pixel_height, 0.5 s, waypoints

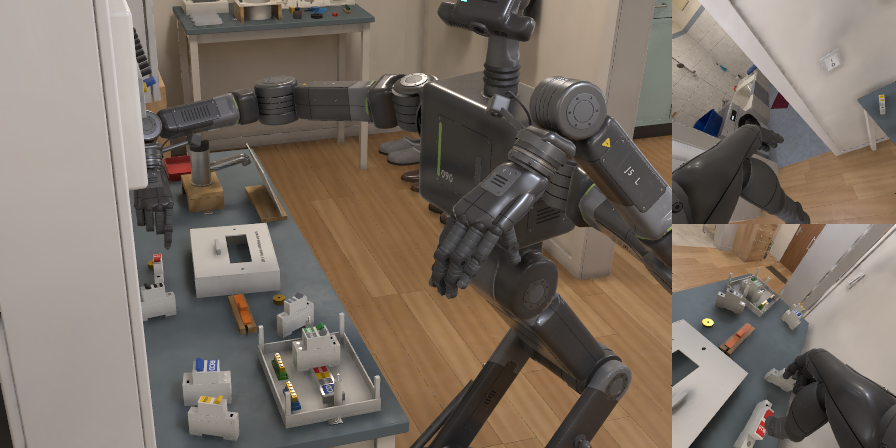R -348 854 1638, 1 100 -2, 30 -2 -95, 39, tips 15 10 124, 15 83 125, 6 44 74, -10 40 66, -22 39 59. L 177 544 960, 0 100 0, 86 0 51, 96, tips 15 12 123, 21 -106 124, 4 -106 125, -13 -107 122, -28 -104 102. Base. Camera 991, 0 45 89, 100 -1 0

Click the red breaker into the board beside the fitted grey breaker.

R155240111503513501501t500500500i500500500m500500500r500500500l500500500 L476267447 B500500500
